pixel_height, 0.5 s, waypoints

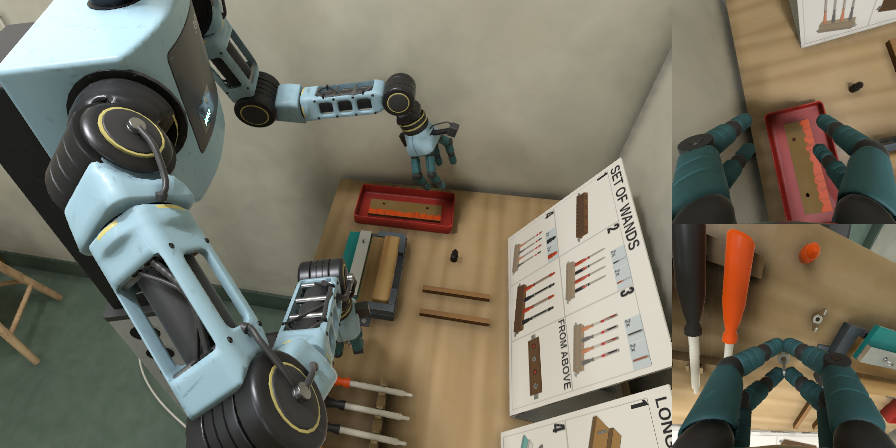R -32 770 427, 12 99 11, -9 -10 99, 0, tips 19 -7 130, 19 6 130, -19 7 131, -19 -7 131. L 190 707 813, 44 89 -10, -45 12 -88, 66, tips 19 41 131, 19 -41 131, -19 -41 131, -19 41 131. Base. Camera 837, -5 73 68, 100 7 0

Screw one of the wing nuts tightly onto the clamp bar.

R351274090495384462500t500505498i500490495m500489495r500511495 L439171131i500499500m500499500r500500500
